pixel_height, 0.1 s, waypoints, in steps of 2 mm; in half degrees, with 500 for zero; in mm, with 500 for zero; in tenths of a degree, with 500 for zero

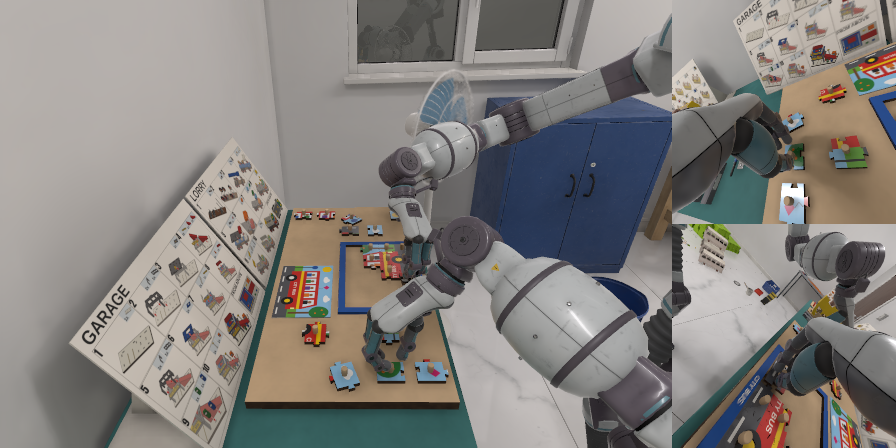R 159 586 792, -14 97 -19, 20 -16 -97, 0, tips 21 47 153, 34 68 154, 9 67 154. L 84 579 526, -4 100 -1, 93 4 35, 18, tips 21 -39 153, 34 -77 155, 9 -77 154. Base. Camera 1451, -2 50 87, 100 3 0

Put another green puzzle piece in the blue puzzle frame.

R409271429500504501499t500503499i499497499m500498499 L392359429500500500491t500495500i500506500m500504500 B500500500
